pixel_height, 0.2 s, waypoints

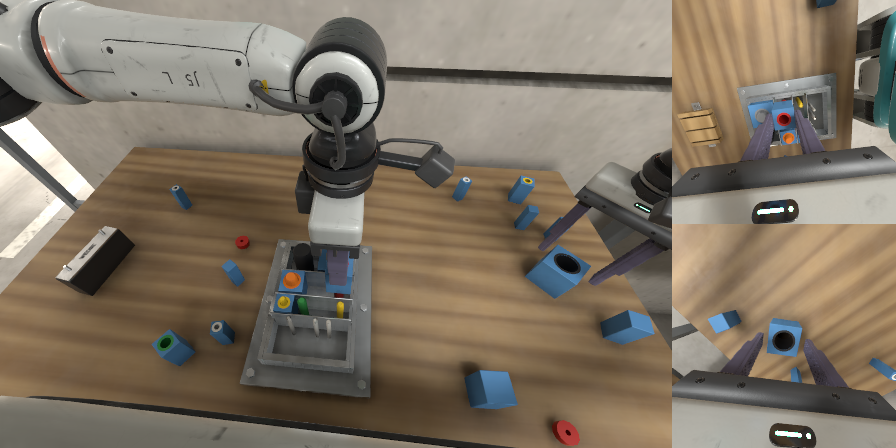R 413 412 249, 0 100 0, -62 0 79, 76. L 5 347 204, 0 100 0, -9 0 -100, 39. Base. Head 5 52. Camera 486, 0 78 62, 100 0 0

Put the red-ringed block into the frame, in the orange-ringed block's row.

R567261063500500500500 L338268119500500500490 B500500500
